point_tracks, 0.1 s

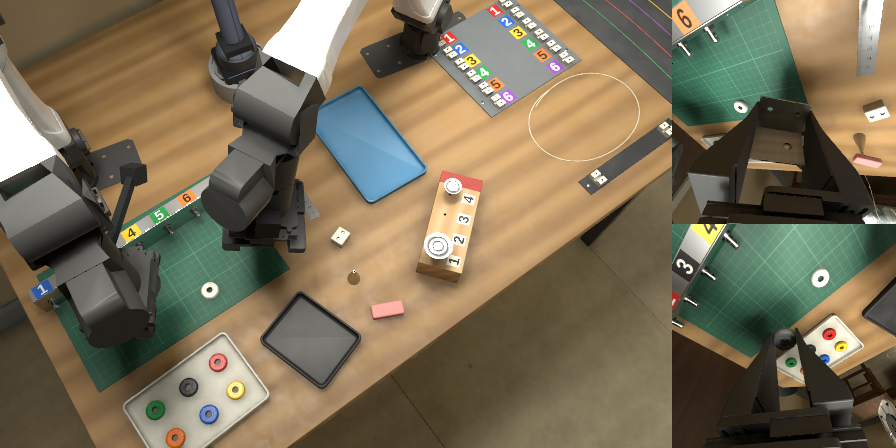R -236 74 781, 8 49 87, 99 -10 -3, 23. L -104 -9 849, -18 59 79, 98 4 19, 49. Camera 839, 0 -42 -91
0: (107.6, 237.2, 0.676)
1: (128.1, 283.8, 0.782)
2: (162.4, 280.5, 0.780)
10: (266.8, 156.8, 0.754)
11: (283.8, 217.5, 0.856)
12: (232.6, 215.3, 0.842)

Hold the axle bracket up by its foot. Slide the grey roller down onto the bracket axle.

0: (115.5, 223.9, 0.665)
1: (144.2, 273.0, 0.770)
2: (170.3, 272.2, 0.766)
10: (277.7, 157.4, 0.760)
11: (281.0, 226.8, 0.850)
12: (238.1, 217.3, 0.840)
